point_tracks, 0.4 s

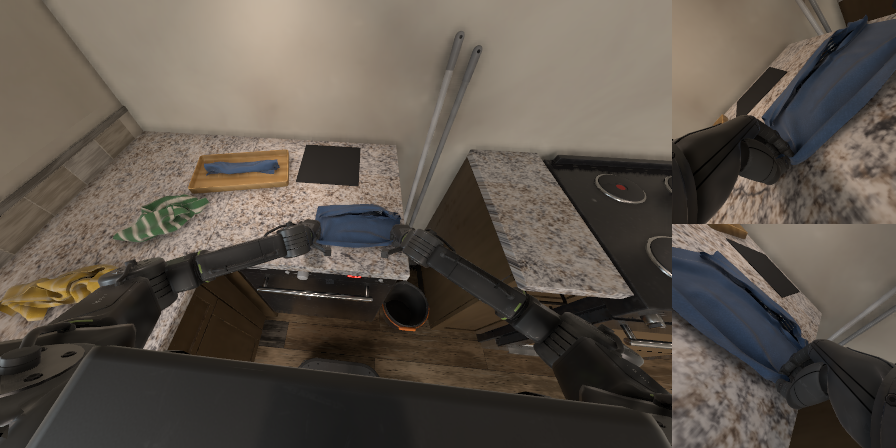R 184 65 710, 0 53 85, 0 -85 53, 0, tips 14 42 100, 17 51 105, 4 48 104, -11 45 102, -23 47 92. L -66 51 720, 1 52 85, -18 84 -51, 0, tips 11 -42 100, 19 -47 105, 3 -49 105, -11 -43 102, -24 -45 91. Base. Head 6 54. Camera 1542, 0 -58 -81
0: (403.0, 223.6, 0.608)
1: (393.6, 246.4, 0.705)
2: (392.8, 240.7, 0.715)
3: (0.014, 0.042, 0.100)
4: (0.017, 0.051, 0.105)
5: (0.004, 0.048, 0.104)
6: (-0.011, 0.045, 0.102)
7: (-0.023, 0.047, 0.092)
10: (310.4, 218.9, 0.617)
11: (313.6, 241.7, 0.715)
12: (315.0, 236.2, 0.725)
13: (0.011, -0.042, 0.100)
14: (0.019, -0.047, 0.105)
15: (0.003, -0.049, 0.105)
16: (-0.011, -0.043, 0.102)
17: (-0.024, -0.045, 0.091)
base: (0.000, 0.000, 0.000)
head: (0.100, 0.948)

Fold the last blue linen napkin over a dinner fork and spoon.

0: (405.2, 212.8, 0.594)
1: (395.3, 237.6, 0.691)
2: (394.4, 231.9, 0.701)
3: (0.017, 0.063, 0.087)
4: (0.016, 0.033, 0.097)
5: (0.004, 0.041, 0.101)
10: (310.4, 207.4, 0.605)
11: (313.6, 232.2, 0.703)
12: (315.1, 226.8, 0.713)
13: (0.017, -0.064, 0.086)
14: (0.017, -0.030, 0.096)
15: (0.004, -0.039, 0.101)
